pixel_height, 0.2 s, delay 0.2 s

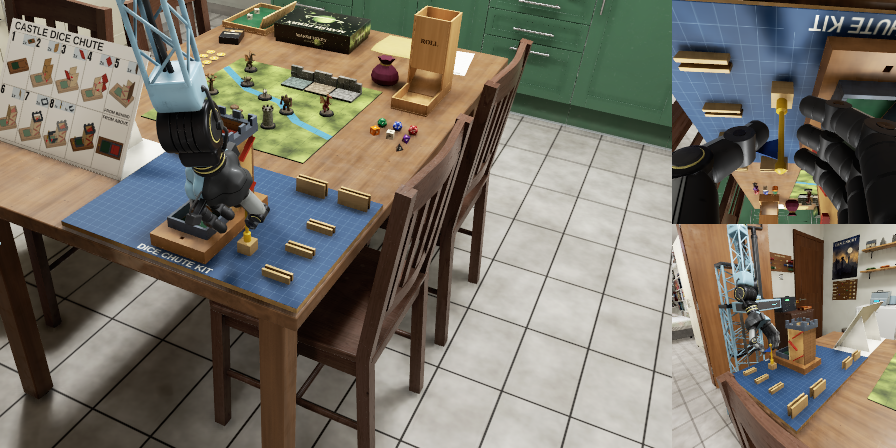R -151 743 1092, 19 88 43, -90 -2 44, 27, tips 0 -27 176, 30 23 178, 0 23 178, -30 23 178. Base. Camera 855, 3 57 82, 100 -5 0

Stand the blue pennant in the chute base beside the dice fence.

R239217106500500500499t500501500i500501500m500501500r500501500 B500500500
